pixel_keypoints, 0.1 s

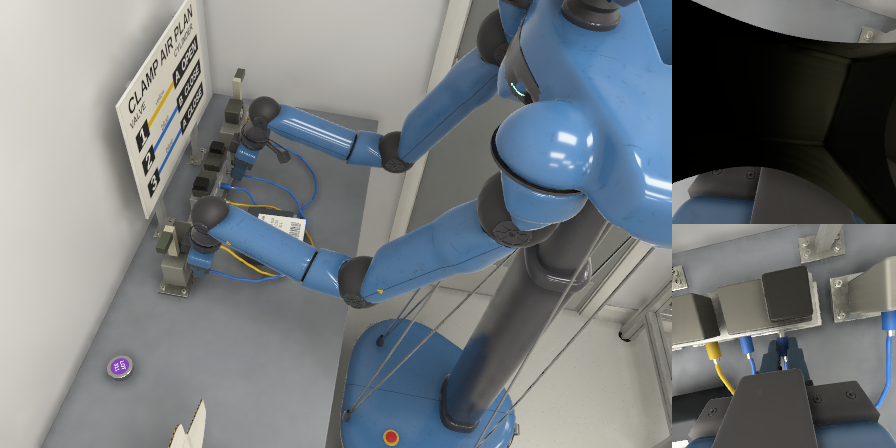R -254 -135 1463, -40 54 74, 15 -76 64, 14. L -302 100 1264, -27 53 81, 16 -80 58, 14. Base. Camera 1109, 8 -64 -77

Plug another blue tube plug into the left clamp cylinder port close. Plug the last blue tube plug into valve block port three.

R413375500398424503401416497 L367524500364558496361569503 B500500500
